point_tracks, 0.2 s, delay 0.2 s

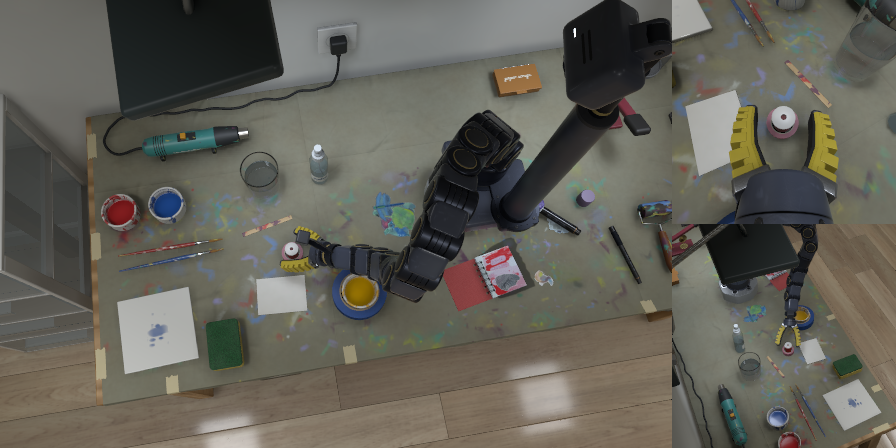R -85 52 1224, -76 -9 64, 36 -88 31, 54. Camera 1227, 0 -31 -95
0: (338.5, 255.2, 1.147)
1: (286.7, 264.3, 1.212)
2: (300.6, 232.2, 1.235)

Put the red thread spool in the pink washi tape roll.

0: (346.8, 249.4, 1.084)
1: (291.9, 259.0, 1.150)
2: (306.2, 225.9, 1.173)
